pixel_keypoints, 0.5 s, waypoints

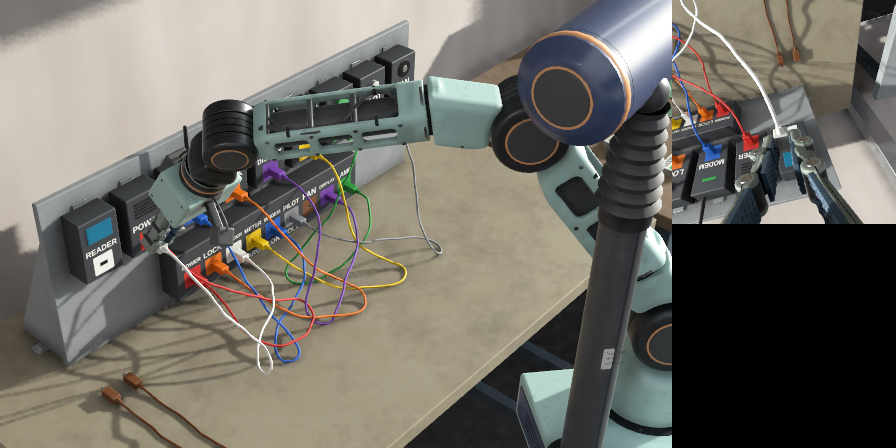R -246 18 1497, -43 44 79, -68 43 -60, 15. Base. Camera 1209, 0 -81 -58

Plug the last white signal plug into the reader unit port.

R322508566304555558293564565 B500500500
